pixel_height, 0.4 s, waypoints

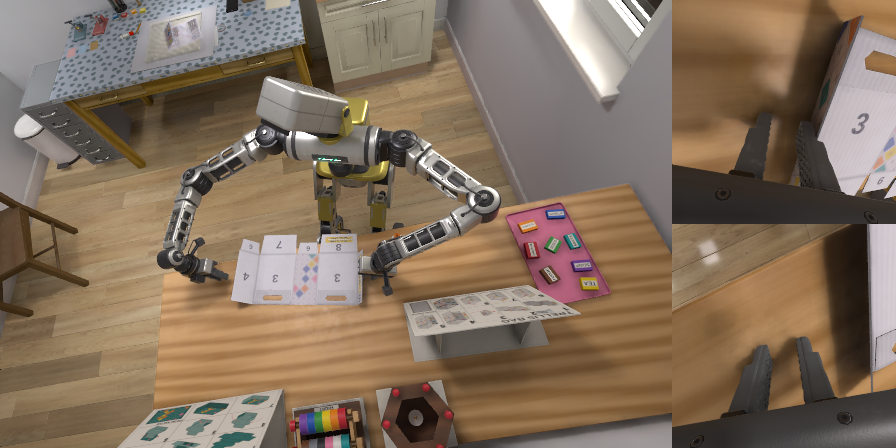R -594 1150 387, 37 93 -2, 93 -37 -4, 24. L -77 1155 366, -36 93 1, -93 -36 4, 24. Base. Camera 1178, -14 89 44, 99 16 0

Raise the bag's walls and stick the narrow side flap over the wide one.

R235276026 L367275023 B500500500
